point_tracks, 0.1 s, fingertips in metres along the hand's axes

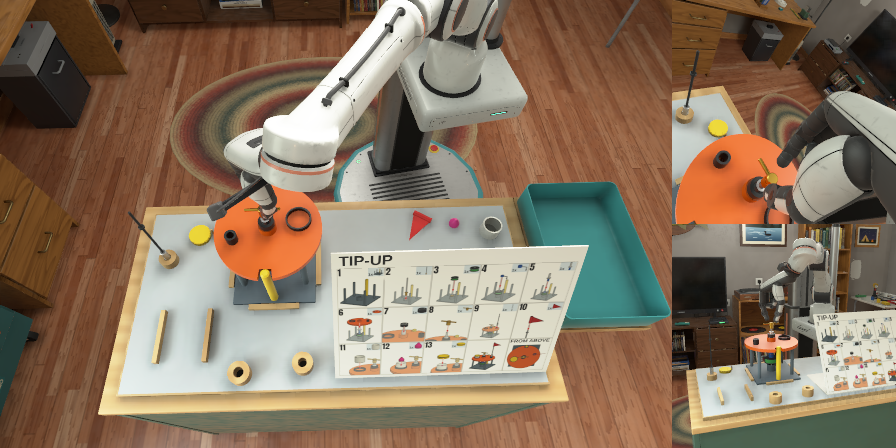R -139 -42 762, -2 50 86, -55 -73 41, 13, tips 22 42 177, 22 91 178, 9 62 104, -14 59 91, -31 56 82. Camera 892, -1 -49 -87
0: (248.4, 158.1, 0.659)
1: (263.4, 206.4, 0.756)
2: (255.0, 193.9, 0.769)
3 thumb: (0.022, 0.042, 0.177)
4 index: (0.022, 0.091, 0.178)
5 middle: (0.009, 0.062, 0.104)
6 ring: (-0.014, 0.059, 0.091)
7 little: (-0.031, 0.056, 0.082)

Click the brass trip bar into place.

0: (250.2, 162.8, 0.669)
1: (264.8, 209.8, 0.766)
2: (256.5, 197.3, 0.779)
5 middle: (0.009, 0.062, 0.105)
6 ring: (-0.014, 0.058, 0.092)
7 little: (-0.031, 0.056, 0.083)
